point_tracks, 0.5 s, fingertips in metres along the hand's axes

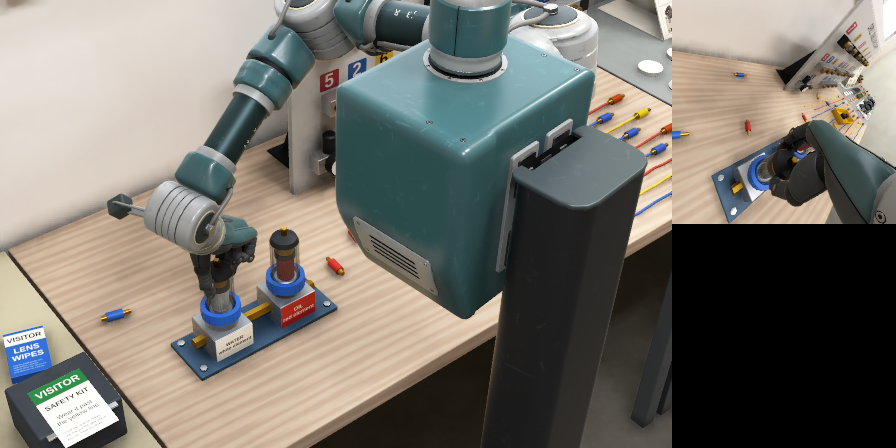R -167 75 1492, 0 77 64, 34 -60 72, 36, tips 14 20 124, 24 71 125, 6 71 125, -11 43 56, -22 42 51. Base. Camera 1136, 1 -78 -63
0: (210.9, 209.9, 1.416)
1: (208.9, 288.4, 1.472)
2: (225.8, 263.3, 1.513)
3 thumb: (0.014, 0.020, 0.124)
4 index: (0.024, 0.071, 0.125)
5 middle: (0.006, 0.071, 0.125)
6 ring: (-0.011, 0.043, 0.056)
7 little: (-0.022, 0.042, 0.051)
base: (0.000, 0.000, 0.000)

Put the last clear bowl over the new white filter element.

0: (212.0, 216.7, 1.424)
1: (212.0, 291.3, 1.484)
2: (224.2, 273.3, 1.514)
3 thumb: (0.018, 0.052, 0.114)
4 index: (0.022, 0.055, 0.121)
5 middle: (0.005, 0.055, 0.119)
6 ring: (-0.010, 0.043, 0.056)
